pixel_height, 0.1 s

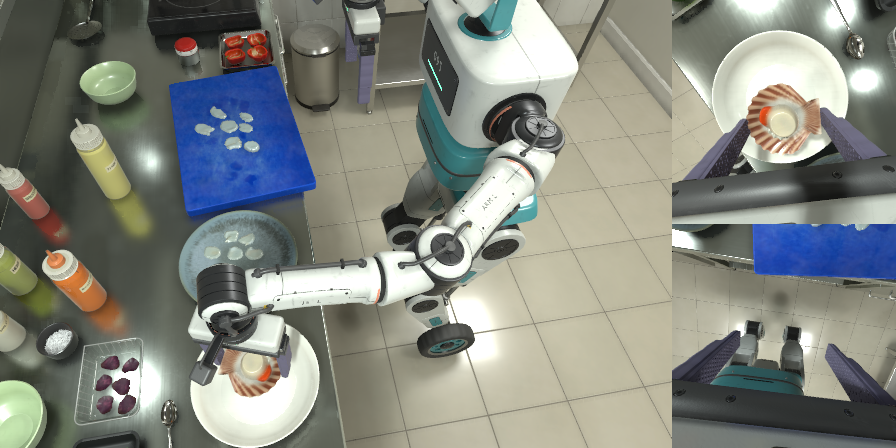R 47 645 828, 0 100 0, -17 0 99, 128. L -140 796 267, 0 100 0, -98 0 18, 105. Camera 885, 0 82 57, 100 0 0

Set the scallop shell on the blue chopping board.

R356075240 L251356098500500500494
